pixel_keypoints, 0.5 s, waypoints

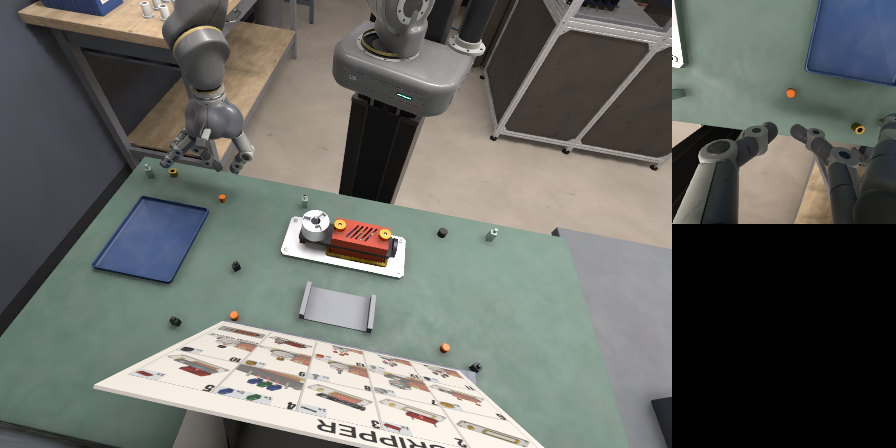R -261 -140 764, -10 59 80, -99 -12 -4, 16, tips 0 -21 176, 30 125 157, 0 19 178, -30 124 157. Base. Camera 641, 9 -59 -80

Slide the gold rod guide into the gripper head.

R323342552344410537336399554t500500500i500499500m500500500r500499501 B500500500
